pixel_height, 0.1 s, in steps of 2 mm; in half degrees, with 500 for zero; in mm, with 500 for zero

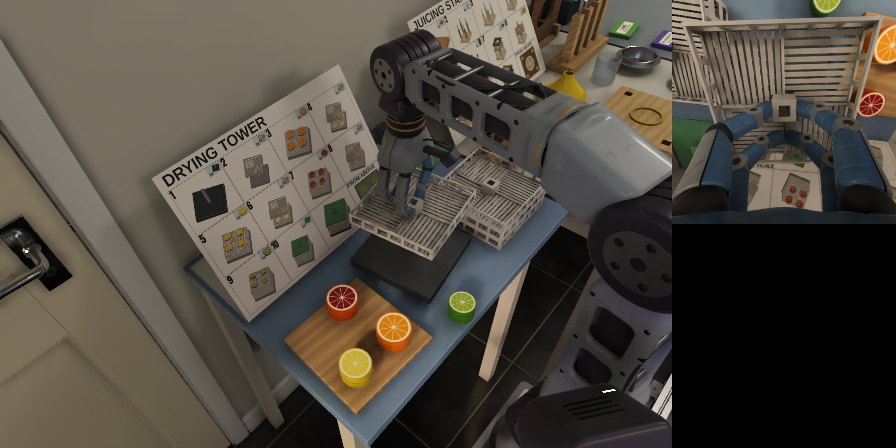R 63 592 602, 0 100 1, -58 0 -81, 21, tips 18 -18 147, 18 19 147, -18 7 143, -18 -7 143. Camera 1538, -7 73 68, 100 9 0

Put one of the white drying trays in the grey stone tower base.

R403202466500500500485t500511496i500484494m500497499r500503499
